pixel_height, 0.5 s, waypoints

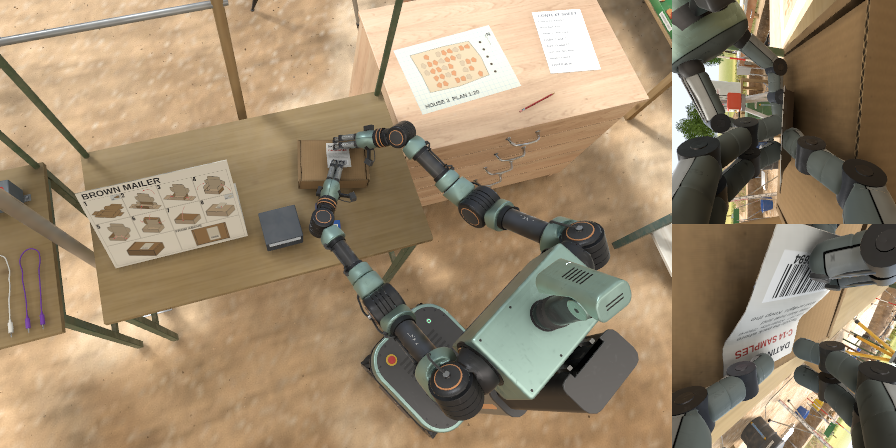R 100 1504 786, -75 64 16, -66 -71 -25, 14, tips 0 -16 145, 12 15 146, -12 15 146. L 95 1499 706, 23 28 93, 1 96 -29, 0, tips 0 6 146, 12 -8 146, -12 -7 147. Base. Camera 1601, 6 95 32, 100 -6 0

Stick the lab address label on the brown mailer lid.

R339146081500500500502t500498502i500500500m500500500 L337165102500500500501t500496498i500503499m500503499 B500500500
